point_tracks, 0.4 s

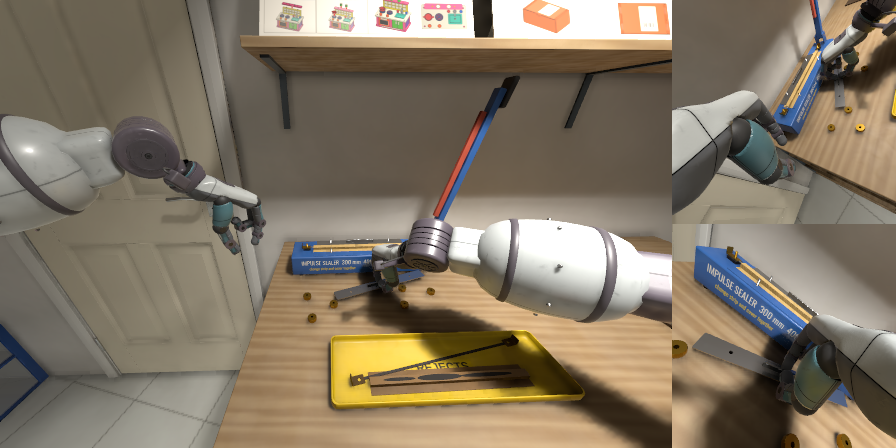R 130 171 643, -3 85 53, -21 -52 83, 0, tips 24 48 133, 28 68 135, 9 55 79. L -214 42 526, 0 90 44, -64 34 -69, 14, tips 22 -33 153, 23 -82 154, 9 -54 93. Base. Head 14 26. Camera 449, 0 -90 -44
0: (386.4, 249.8, 0.579)
1: (381.5, 285.3, 0.634)
2: (378.9, 280.1, 0.651)
3: (0.024, 0.048, 0.133)
4: (0.028, 0.068, 0.135)
5: (0.009, 0.055, 0.079)
10: (233.8, 192.0, 0.474)
11: (237.0, 244.0, 0.514)
12: (250.5, 238.2, 0.538)
13: (0.022, -0.033, 0.153)
14: (0.023, -0.082, 0.154)
15: (0.009, -0.054, 0.093)
base: (0.000, 0.000, 0.000)
head: (0.243, 0.453)

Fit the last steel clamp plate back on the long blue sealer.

0: (386.7, 247.2, 0.576)
1: (381.8, 283.2, 0.631)
2: (379.1, 277.9, 0.648)
3: (0.027, 0.067, 0.122)
4: (0.032, 0.049, 0.123)
5: (0.009, 0.055, 0.078)
10: (233.8, 192.0, 0.474)
11: (237.0, 244.1, 0.514)
12: (250.6, 238.2, 0.539)
14: (0.022, -0.082, 0.154)
